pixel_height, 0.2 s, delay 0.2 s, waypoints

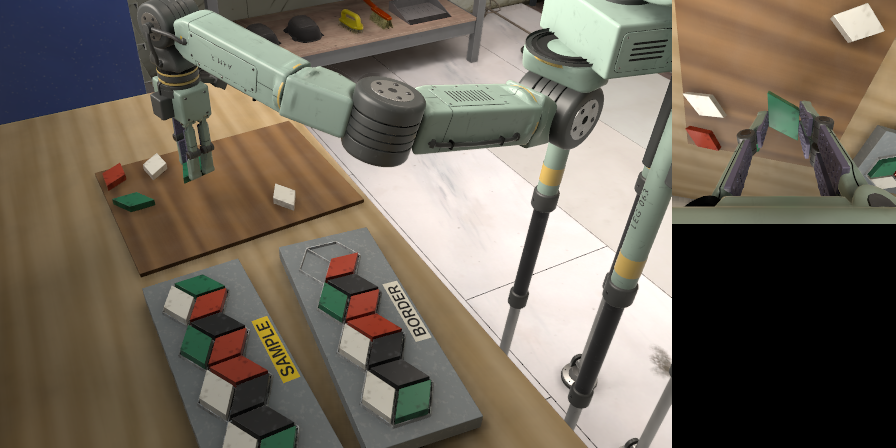R -246 617 933, 0 100 0, 67 0 -74, 37. Camera 712, 0 63 78, 100 0 0

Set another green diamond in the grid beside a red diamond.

R217167101500463500491
